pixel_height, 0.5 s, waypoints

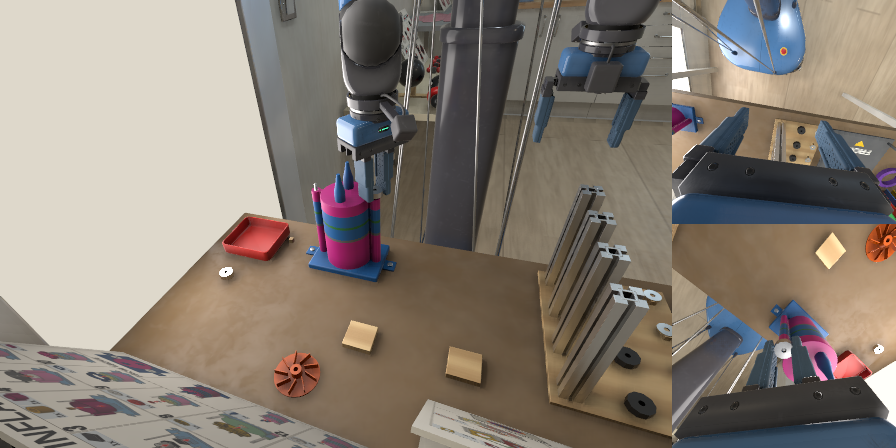R 38 295 480, 0 100 0, -85 0 -52, 23. L 360 249 523, 0 100 0, 93 0 -36, 94. Base. Camera 462, -5 60 80, 100 8 0

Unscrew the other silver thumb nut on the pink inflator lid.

R374187167500389500496 L574134213 B500500500
